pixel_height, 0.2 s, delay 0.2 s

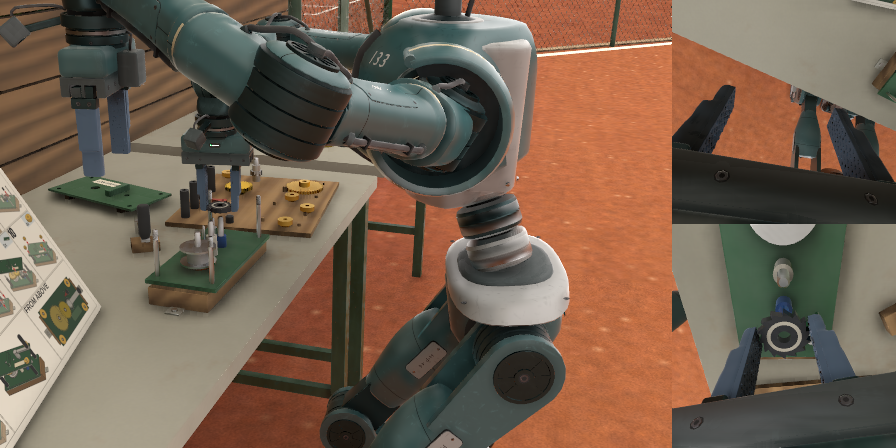R -187 442 1262, 0 100 1, -100 0 5, 41. L -247 241 849, 0 100 0, 6 0 100, 80. Base. Camera 559, 1 35 94, 100 -2 0

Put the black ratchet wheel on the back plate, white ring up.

R219210102500500500491 L107153317 B500500500
